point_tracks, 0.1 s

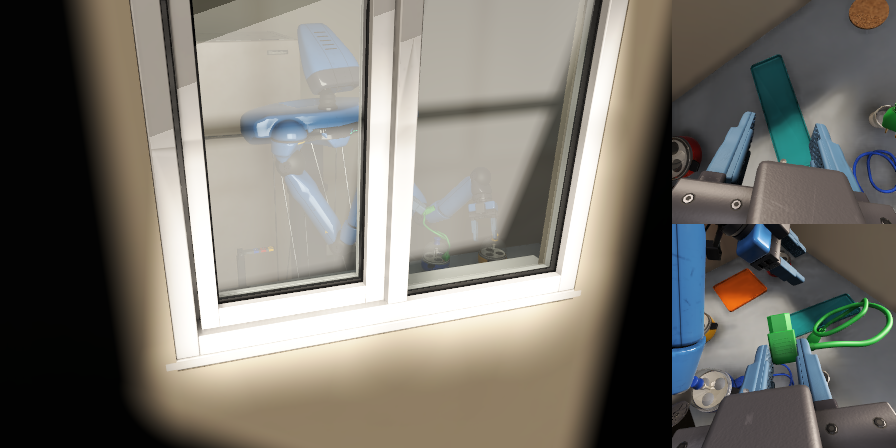R 311 -57 2035, 81 58 4, -19 34 -92, 26. L 530 46 1984, 1 97 -24, -87 12 47, 56. Base. Camera 1094, 0 -92 -39
0: (393.6, 188.4, 2.030)
1: (420.5, 205.5, 2.056)
2: (419.9, 209.5, 2.014)
10: (481.7, 203.4, 2.012)
11: (473.5, 237.2, 2.002)
12: (495.0, 234.7, 1.966)
base: (0.000, 0.000, 0.000)

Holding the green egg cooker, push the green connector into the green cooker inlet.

0: (392.0, 181.3, 2.073)
1: (419.3, 197.6, 2.087)
2: (418.9, 199.7, 2.068)
10: (481.9, 203.6, 2.012)
11: (473.7, 237.3, 2.002)
12: (495.2, 234.9, 1.966)
